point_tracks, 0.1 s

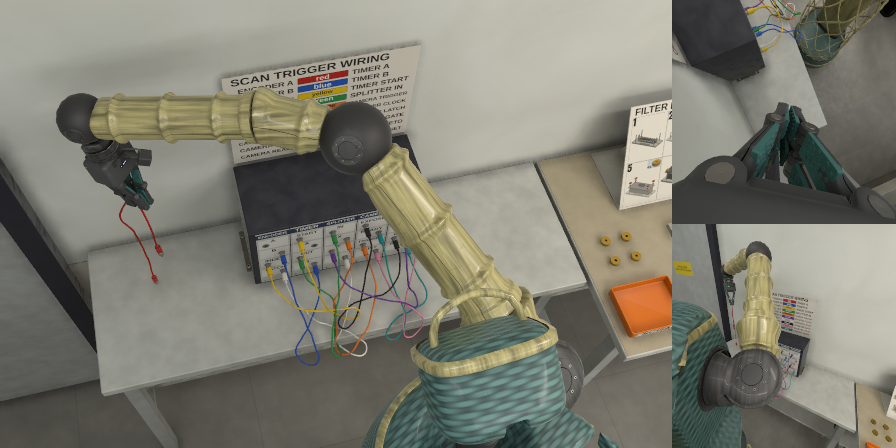R -391 -51 1469, 20 57 80, -42 78 -45, 2. Base. Camera 1729, 3 -49 -87
0: (109.9, 158.6, 1.373)
1: (139.8, 193.1, 1.474)
2: (133.7, 201.7, 1.464)
base: (0.000, 0.000, 0.000)

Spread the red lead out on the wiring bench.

0: (109.9, 158.5, 1.373)
1: (139.5, 193.5, 1.473)
2: (134.0, 201.3, 1.464)
